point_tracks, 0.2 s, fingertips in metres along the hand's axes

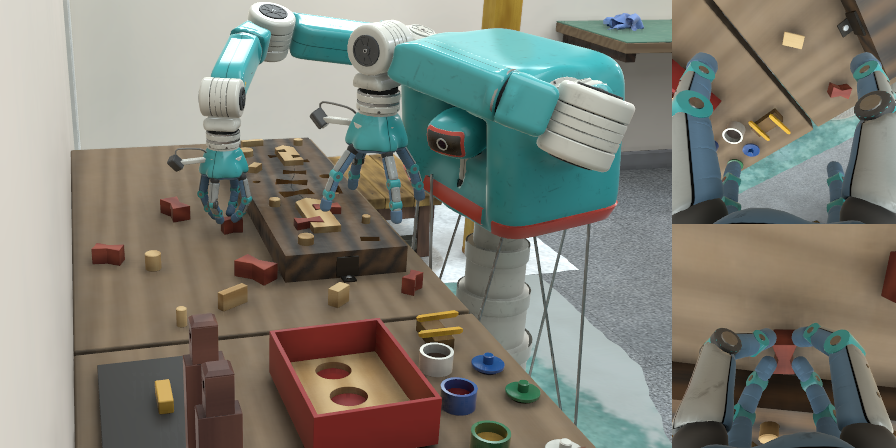R -200 -18 1602, -2 93 36, 34 -33 88, 24, tips 0 -18 123, 19 0 123, 0 20 123, -19 0 123. L 53 -36 1261, -3 93 36, -39 -34 86, 126, tips 0 73 123, 73 0 123, 0 -73 123, -73 0 123. Base. Camera 599, 3 -93 -36
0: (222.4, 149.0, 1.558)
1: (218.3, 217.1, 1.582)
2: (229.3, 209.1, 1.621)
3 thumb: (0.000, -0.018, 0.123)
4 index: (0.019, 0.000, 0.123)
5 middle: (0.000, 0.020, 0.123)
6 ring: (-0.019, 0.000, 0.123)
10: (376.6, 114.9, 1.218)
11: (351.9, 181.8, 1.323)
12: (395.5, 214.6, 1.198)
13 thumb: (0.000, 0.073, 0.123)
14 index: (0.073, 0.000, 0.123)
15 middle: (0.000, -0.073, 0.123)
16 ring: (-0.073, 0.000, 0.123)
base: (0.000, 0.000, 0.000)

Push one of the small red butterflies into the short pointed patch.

0: (222.7, 154.0, 1.561)
1: (221.6, 219.6, 1.596)
2: (226.5, 215.9, 1.614)
3 thumb: (0.000, -0.004, 0.116)
4 index: (-0.003, 0.000, 0.111)
5 middle: (0.000, -0.001, 0.112)
6 ring: (0.003, 0.000, 0.111)
10: (376.5, 115.0, 1.217)
11: (351.9, 181.9, 1.323)
12: (395.4, 214.7, 1.198)
